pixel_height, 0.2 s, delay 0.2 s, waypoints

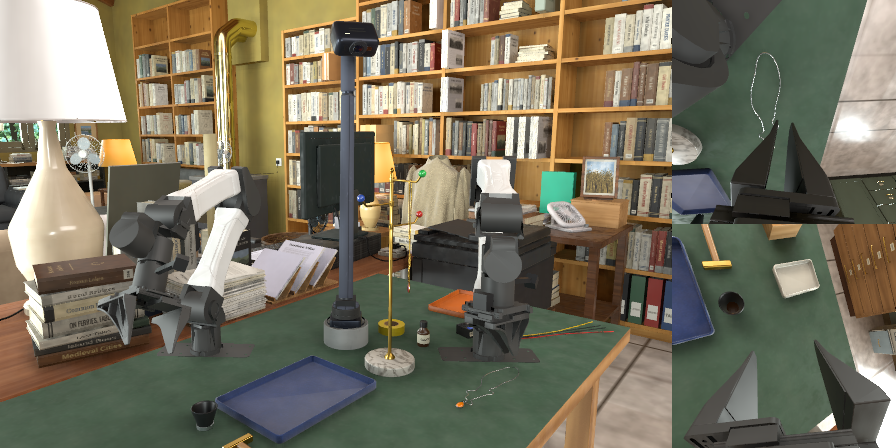R -306 339 808, -4 81 -58, -68 -45 -58, 75. L 318 394 902, -1 99 -11, 59 -8 -80, 16. Camera 466, 0 18 98, 100 1 0

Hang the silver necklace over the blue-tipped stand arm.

R150341127 L509359049512501501499
